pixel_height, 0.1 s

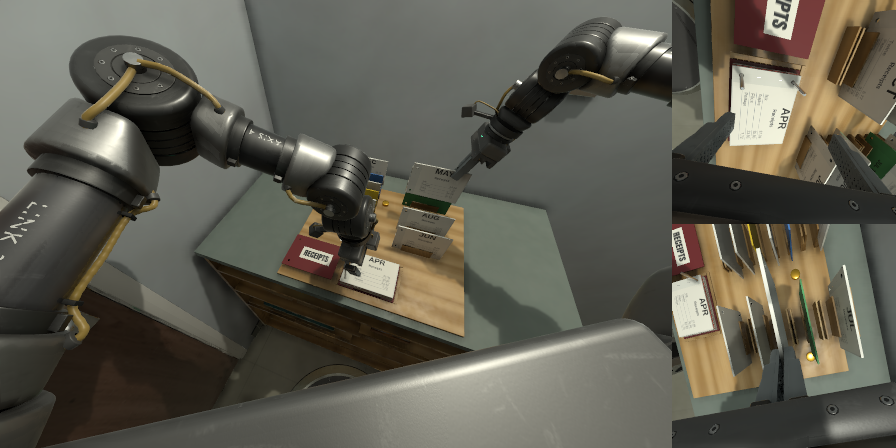R 323 381 479, -31 95 7, 34 4 94, 3. L 69 482 305, 23 94 25, 32 -32 89, 110. Base. Camera 612, 0 78 63, 100 0 0

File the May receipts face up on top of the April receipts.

R448176242483500506497 L363244151519500492500 B500500500
